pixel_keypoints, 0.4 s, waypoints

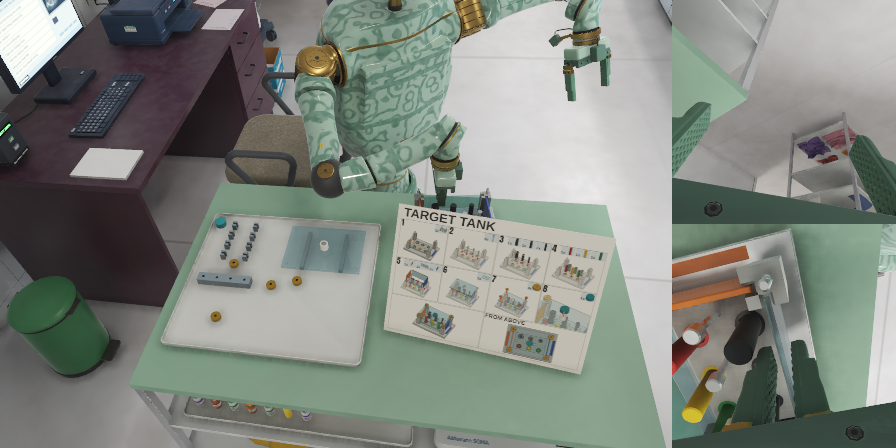R 273 -65 1371, 8 68 73, 3 -73 68, 13. L 667 -356 1391, 26 86 43, 87 -40 29, 110. Base. Camera 1056, -8 -68 -73

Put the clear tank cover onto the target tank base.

R606407498604465499602454496 L747230499767286500732311500 B500500501
